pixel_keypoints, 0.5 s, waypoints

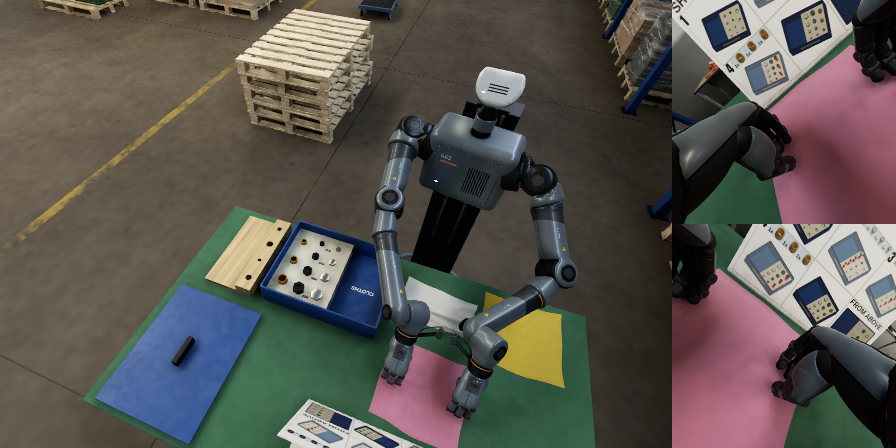R 186 457 1105, -3 66 75, -42 67 -61, 15, tips 17 29 123, 25 64 125, 6 57 125, -13 56 121. L 347 517 1059, -4 66 75, 43 -67 61, 16, tips 16 -32 123, 25 -68 124, 6 -60 125, -14 -58 121. Base. Camera 1985, 3 -65 -76

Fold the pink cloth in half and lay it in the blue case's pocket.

R566697506561715502558726507t500503499i500497499m500495499r501497500 L629740506618754502615768507t500493500i500499500m500501499r500510500
